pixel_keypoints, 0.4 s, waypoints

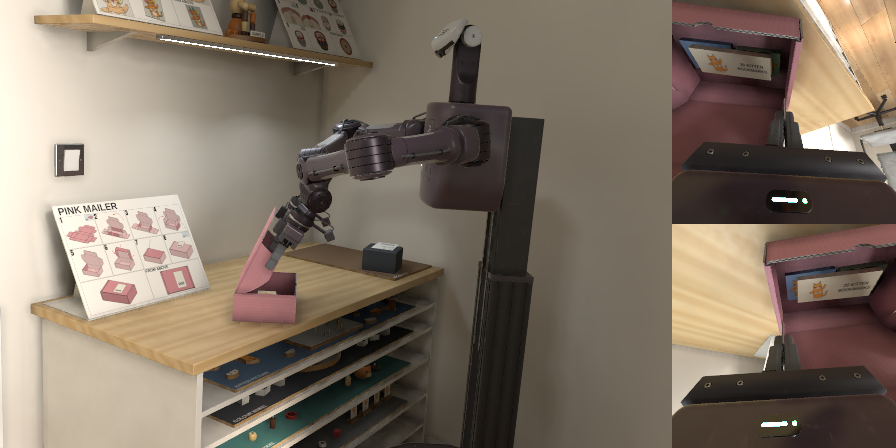R -180 64 1934, -56 82 12, 3 17 -99, 2. L -168 102 1721, -56 82 12, 7 19 -98, 2. Base. Camera 569, 7 -98 -18

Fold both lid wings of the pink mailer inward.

R474514505442549504442553499 L476537511440582505439576509 B500500500
